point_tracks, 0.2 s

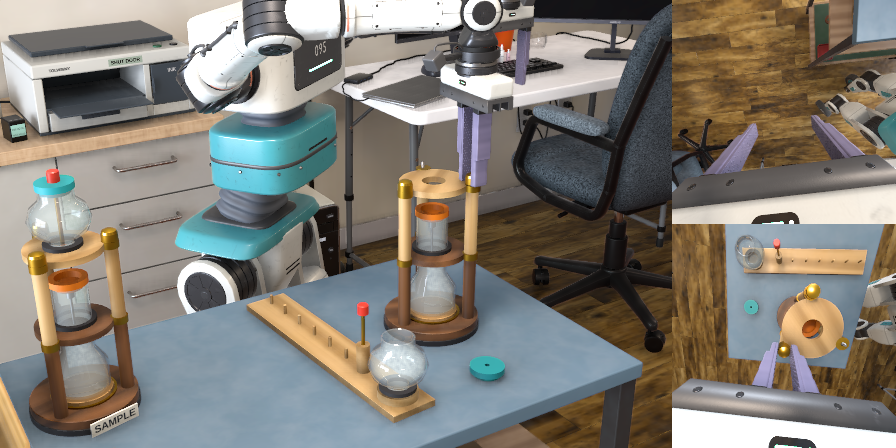R 215 -77 1484, 2 92 38, -45 -33 83, 22. L 363 -311 2075, 2 92 39, -85 22 -48, 100. Base. Camera 779, -2 -92 -39
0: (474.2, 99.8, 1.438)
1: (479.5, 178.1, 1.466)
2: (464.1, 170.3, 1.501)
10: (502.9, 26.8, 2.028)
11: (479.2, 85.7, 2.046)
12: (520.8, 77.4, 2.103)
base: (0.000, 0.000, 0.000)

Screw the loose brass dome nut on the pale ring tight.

0: (474.3, 99.7, 1.438)
1: (482.0, 179.6, 1.460)
2: (462.0, 168.8, 1.508)
10: (503.0, 26.7, 2.027)
11: (479.2, 85.6, 2.046)
12: (520.9, 77.3, 2.103)
